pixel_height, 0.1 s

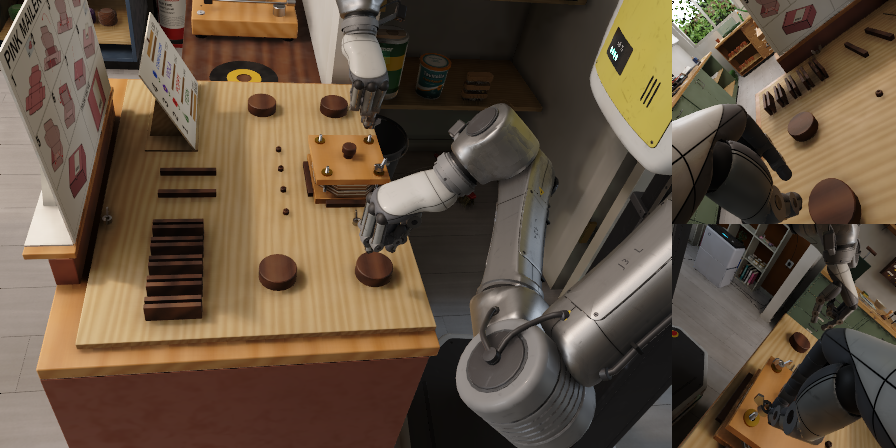R 125 614 929, 0 100 -8, 20 -8 -98, 0, tips 17 43 134, 18 57 136, 7 48 68, -11 46 60. L 140 633 626, -7 100 -3, 97 8 24, 6, tips 16 -35 134, 17 -67 136, 7 -47 80, -11 -44 71. Base. Camera 735, 8 69 72, 99 -11 0

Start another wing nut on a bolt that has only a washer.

R366123112500492498500t503516494i503483493m500500500r500500500 L381243103500500500500t500500500i500500499m500500499r500500500 B500500500
